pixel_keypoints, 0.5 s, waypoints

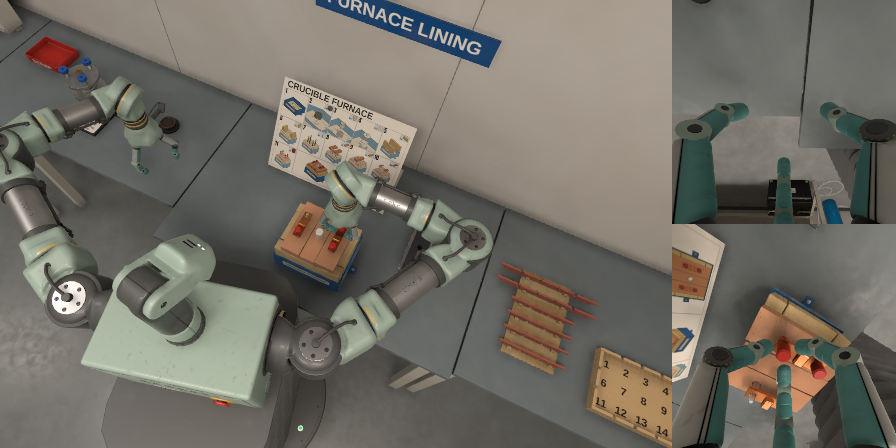R 16 10 1104, -2 42 91, -43 82 -38, 30, tips 0 -23 146, 20 11 146, -20 12 146. L -521 -197 1200, -6 45 89, 99 -7 10, 90, tips 0 54 147, 46 -27 147, -46 -27 147. Base. Camera 1953, 6 -45 -89

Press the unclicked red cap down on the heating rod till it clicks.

R509466489508491488502510489t500501500i500501500m500499500 L306357500341396500299399500t500501500i500500500m500500500 B500500500
